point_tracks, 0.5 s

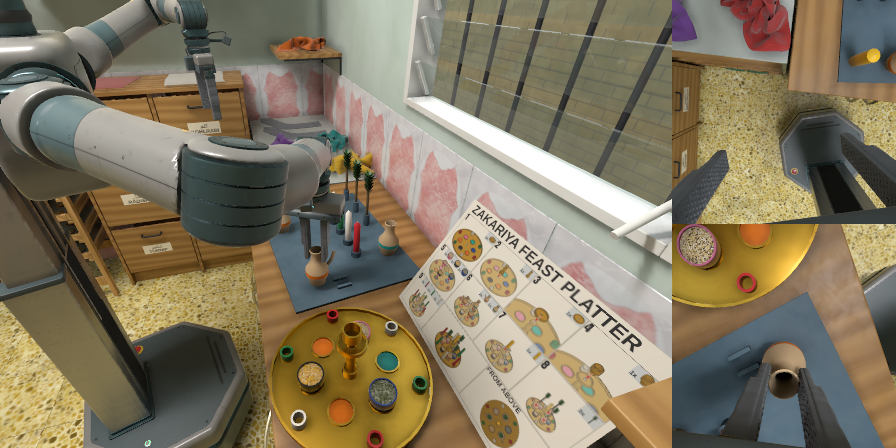R -48 73 811, 0 82 57, -97 -15 21, 31. L -399 -366 1064, 0 82 57, 51 49 -70, 128. Base. Camera 633, 0 -82 -57
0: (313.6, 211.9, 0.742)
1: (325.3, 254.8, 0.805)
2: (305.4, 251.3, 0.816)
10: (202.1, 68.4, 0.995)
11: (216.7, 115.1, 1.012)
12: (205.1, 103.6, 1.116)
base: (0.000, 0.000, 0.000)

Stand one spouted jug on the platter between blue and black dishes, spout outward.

0: (301.1, 210.9, 0.665)
1: (311.6, 259.9, 0.724)
2: (297.3, 253.0, 0.743)
10: (201.8, 68.3, 0.995)
11: (216.4, 115.0, 1.011)
12: (204.9, 103.5, 1.115)
